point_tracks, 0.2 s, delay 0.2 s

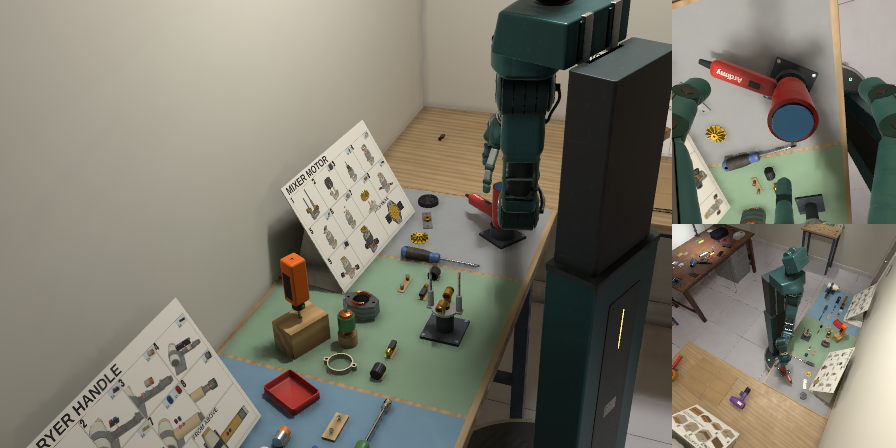R 424 -128 1983, 8 84 53, 37 47 -80, 146, tips 0 -81 153, 71 41 153, -71 41 153. Base. Camera 1134, -8 -85 -52
0: (503.5, 129.9, 1.919)
1: (484.7, 159.2, 2.050)
2: (520.0, 187.0, 1.916)
3: (0.000, -0.081, 0.153)
4: (0.071, 0.041, 0.153)
5: (-0.071, 0.041, 0.153)
base: (0.000, 0.000, 0.000)

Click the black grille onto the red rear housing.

0: (486.9, 120.5, 1.967)
1: (470.7, 143.2, 2.096)
2: (498.1, 172.1, 2.004)
3: (0.000, -0.068, 0.152)
4: (0.055, 0.032, 0.153)
5: (-0.054, 0.031, 0.152)
